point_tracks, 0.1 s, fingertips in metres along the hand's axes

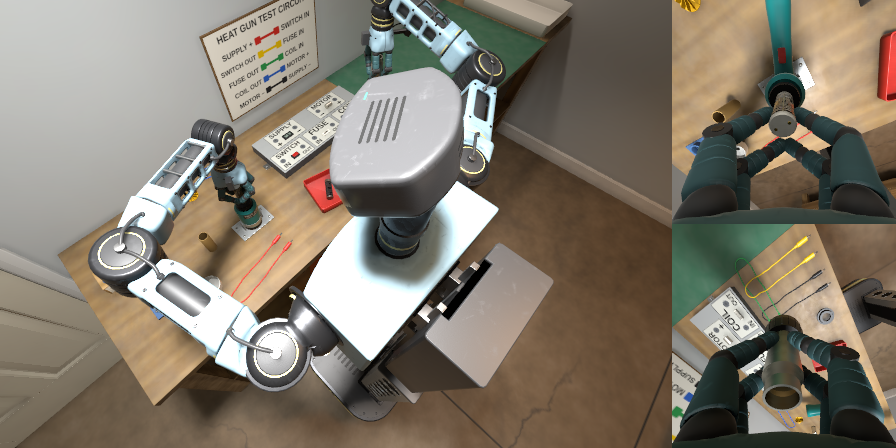R 121 -453 925, 0 49 87, 23 85 -48, 7, tips 19 -12 129, 19 11 129, -19 11 129, -19 -12 130. L -269 -78 855, -3 49 87, 96 -22 15, 16, tips 19 16 129, 19 -17 130, -19 -3 126, -19 6 126. Base. Camera 887, -1 -49 -87
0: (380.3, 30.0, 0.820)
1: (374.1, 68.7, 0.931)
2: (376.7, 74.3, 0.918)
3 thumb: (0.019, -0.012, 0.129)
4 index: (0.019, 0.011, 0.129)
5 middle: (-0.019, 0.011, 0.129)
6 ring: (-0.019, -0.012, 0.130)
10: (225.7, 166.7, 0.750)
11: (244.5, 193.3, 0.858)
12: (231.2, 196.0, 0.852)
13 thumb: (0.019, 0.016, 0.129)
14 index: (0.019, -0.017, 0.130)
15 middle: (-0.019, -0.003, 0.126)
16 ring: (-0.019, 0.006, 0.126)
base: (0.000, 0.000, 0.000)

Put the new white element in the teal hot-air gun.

0: (379.6, 29.8, 0.821)
1: (373.9, 69.2, 0.931)
2: (375.9, 73.3, 0.921)
3 thumb: (0.017, -0.003, 0.125)
4 index: (0.020, -0.006, 0.120)
5 middle: (-0.018, -0.005, 0.121)
6 ring: (-0.018, 0.006, 0.120)
10: (226.6, 168.9, 0.760)
11: (242.6, 196.1, 0.865)
12: (234.8, 197.7, 0.862)
13 thumb: (0.019, -0.012, 0.115)
14 index: (0.019, 0.024, 0.103)
15 middle: (-0.019, 0.023, 0.107)
16 ring: (-0.019, -0.021, 0.107)
